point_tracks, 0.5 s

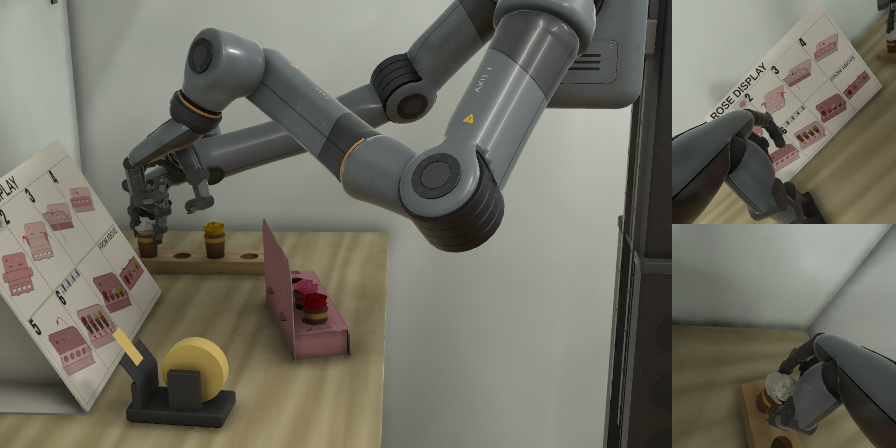R -330 13 1804, -10 97 23, -66 -24 71, 20, tips 17 20 124, 26 69 125, 6 44 75, -13 40 67. L -216 -13 1323, 9 96 28, 97 -2 -25, 28, tips 18 -16 108, 27 -77 109, 6 -44 75, -13 -40 67. Base. Camera 618, -1 -95 -30
0: (152.4, 163.6, 1.777)
1: (154.4, 233.0, 1.790)
2: (142.3, 227.5, 1.819)
3: (0.017, 0.020, 0.124)
4: (0.026, 0.069, 0.125)
5: (0.006, 0.044, 0.075)
6: (-0.013, 0.040, 0.067)
10: (155.7, 122.0, 1.290)
11: (185.7, 212.8, 1.317)
12: (151.3, 213.5, 1.329)
13: (0.018, -0.016, 0.108)
14: (0.027, -0.077, 0.109)
15: (0.006, -0.044, 0.075)
16: (-0.013, -0.040, 0.067)
base: (0.000, 0.000, 0.000)

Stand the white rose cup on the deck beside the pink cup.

0: (151.0, 147.5, 1.768)
1: (150.5, 216.2, 1.787)
2: (143.5, 213.2, 1.804)
3: (0.018, 0.032, 0.122)
4: (0.024, 0.057, 0.122)
5: (0.006, 0.044, 0.070)
6: (-0.013, 0.040, 0.061)
10: (155.7, 122.0, 1.290)
11: (185.8, 212.8, 1.317)
12: (151.2, 213.5, 1.329)
14: (0.027, -0.077, 0.108)
